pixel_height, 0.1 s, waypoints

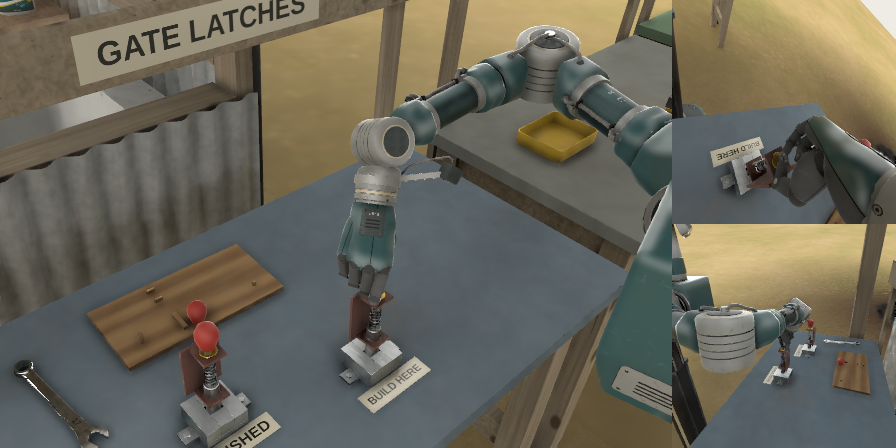R 89 683 716, 0 100 0, -15 0 -99, 4, tips 18 32 106, 18 60 108, 6 44 65, -9 41 57, -21 40 52. Base. Camera 837, 3 61 79, 100 -5 0

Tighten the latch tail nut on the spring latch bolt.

R373292154500557501496t500509496i502490494m500501498r500500500l500500500 B501500500
